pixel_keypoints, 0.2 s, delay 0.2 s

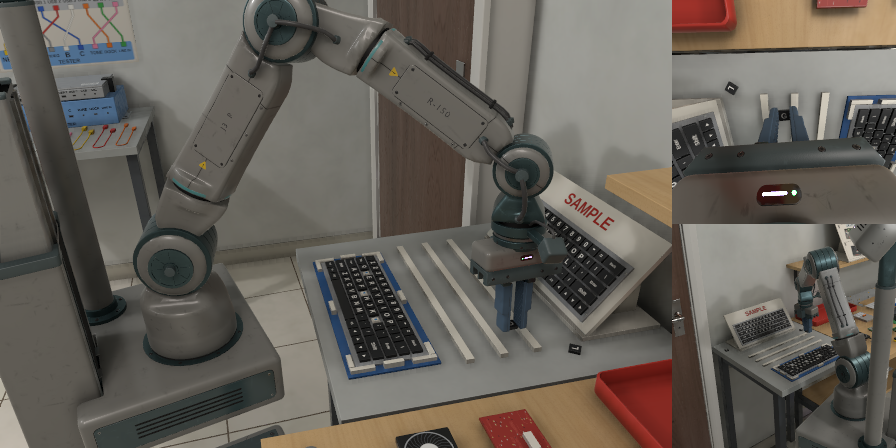R 247 134 776, 5 93 36, -97 14 -21, 15. Base. Camera 518, -5 -90 -44

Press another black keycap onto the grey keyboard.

R600493572603595582594608564 B500500500
